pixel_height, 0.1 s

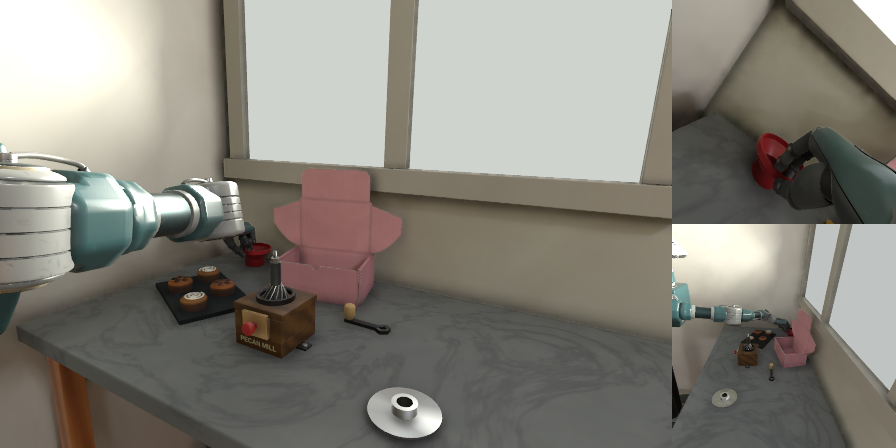R -265 346 1114, 21 90 37, 42 -43 80, 0, tips 15 41 124, 24 55 125, 6 55 125, -10 41 57, -22 41 52. Base. Camera 398, 0 23 97, 100 -1 0

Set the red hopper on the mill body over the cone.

R242250056500501500501t503520492i498490496m500490495r500500499l500500500 B500500500
